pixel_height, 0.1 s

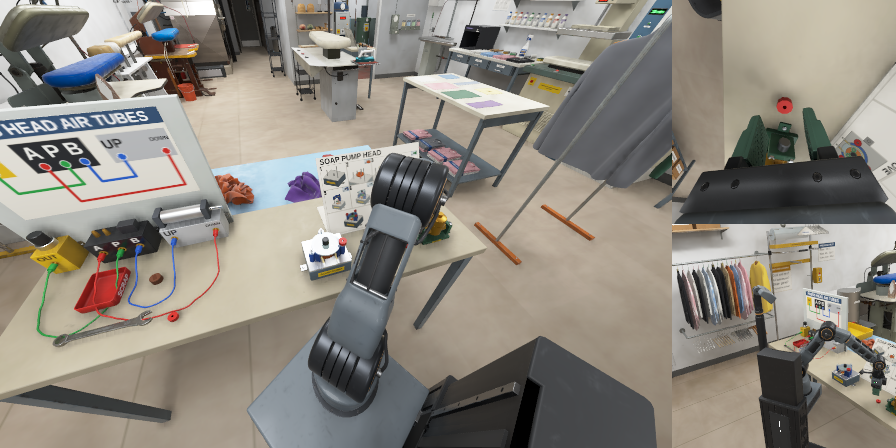R 253 583 533, 0 100 0, -71 0 70, 45. Base. Head -48 45. Camera 665, 0 71 70, 100 0 0

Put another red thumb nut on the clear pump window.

R407236058500490500500 B500500500 E501500
